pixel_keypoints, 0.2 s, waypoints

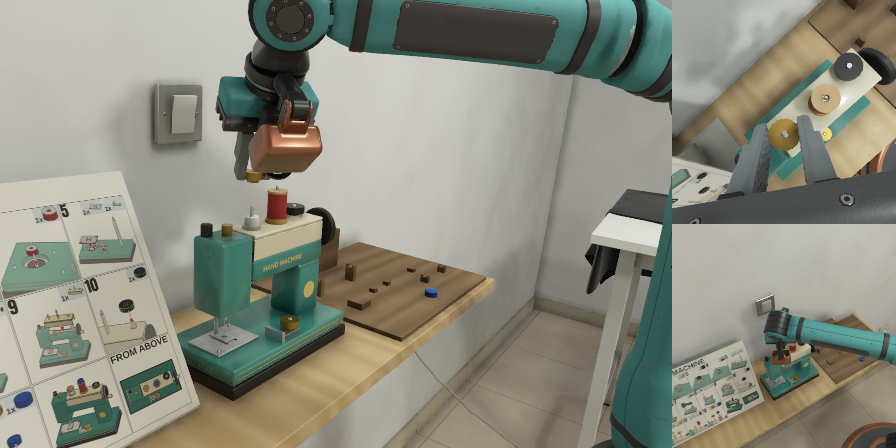R -107 -72 733, -26 72 64, 90 -5 43, 25. Base. Camera 405, 7 -96 -27

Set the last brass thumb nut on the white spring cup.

R435301502405420505430420498 B500500500
